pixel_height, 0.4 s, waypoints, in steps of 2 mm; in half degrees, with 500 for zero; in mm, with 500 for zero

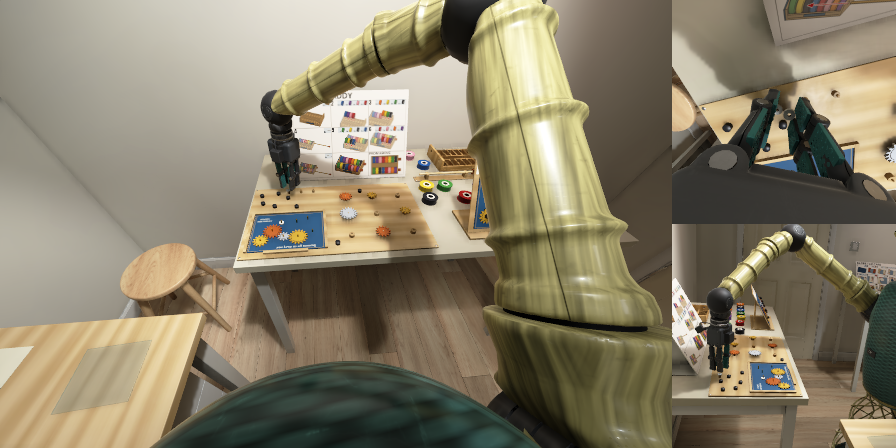R -155 447 659, 1 100 -1, 90 -1 -44, 23. Camera 1300, 0 70 71, 100 0 0

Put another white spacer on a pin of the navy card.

R289179425501504500500
